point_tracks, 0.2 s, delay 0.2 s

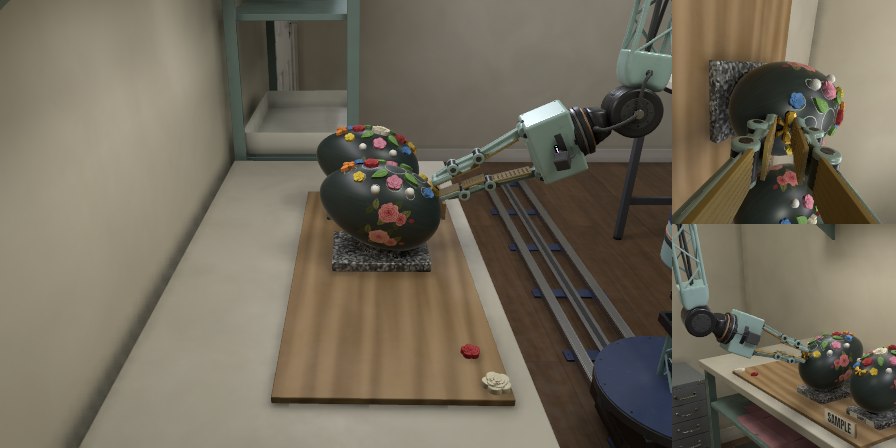R 212 -76 1133, -89 36 30, -45 -82 -36, 21. Base. Camera 1446, -1 -90 -43
0: (507.5, 158.7, 1.098)
1: (450.3, 192.2, 1.141)
2: (442.1, 174.2, 1.126)
base: (0.000, 0.000, 0.000)

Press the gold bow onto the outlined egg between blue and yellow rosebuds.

0: (507.3, 158.1, 1.097)
1: (450.4, 192.2, 1.140)
2: (442.1, 174.4, 1.126)
